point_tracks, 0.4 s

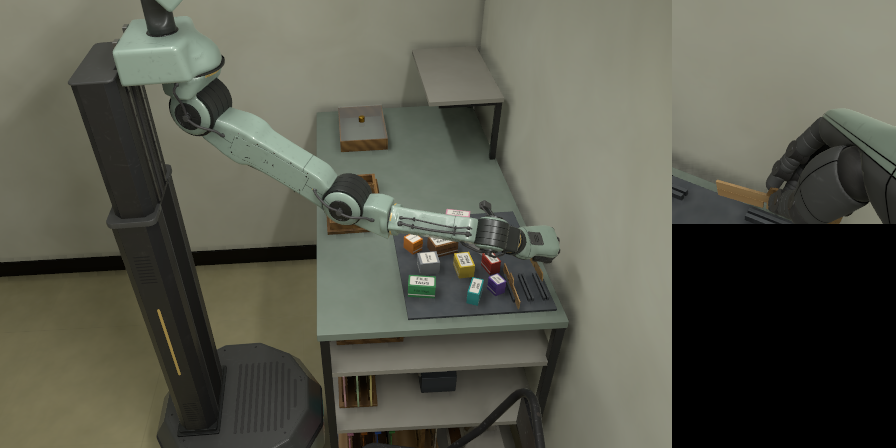R 507 72 1555, 18 39 90, 97 -20 -11, 0, tips 19 47 149, 31 63 150, 8 65 149, -14 52 68. Base. Camera 1178, -5 -79 -61
0: (537.7, 233.2, 1.447)
1: (528.1, 251.6, 1.556)
2: (536.0, 250.2, 1.554)
3: (0.019, 0.047, 0.149)
4: (0.031, 0.063, 0.150)
5: (0.008, 0.065, 0.149)
6: (-0.014, 0.052, 0.068)
base: (0.000, 0.000, 0.000)

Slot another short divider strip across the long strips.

0: (540.7, 219.7, 1.421)
1: (530.7, 239.4, 1.531)
2: (538.7, 237.9, 1.528)
3: (0.021, 0.061, 0.143)
4: (0.029, 0.056, 0.147)
5: (0.007, 0.060, 0.147)
